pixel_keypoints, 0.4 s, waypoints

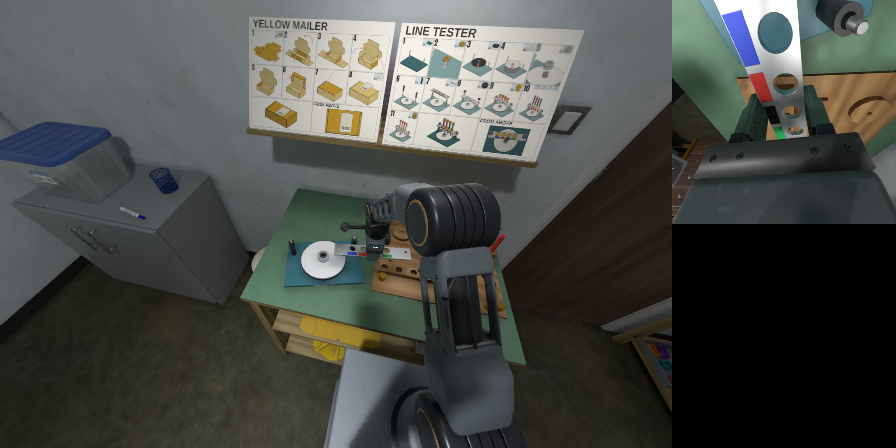R 124 92 809, 0 67 74, 9 -74 67, 46. Base. Camera 773, 0 -67 -74

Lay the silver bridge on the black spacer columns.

R490477502491523507491505497 B500500500
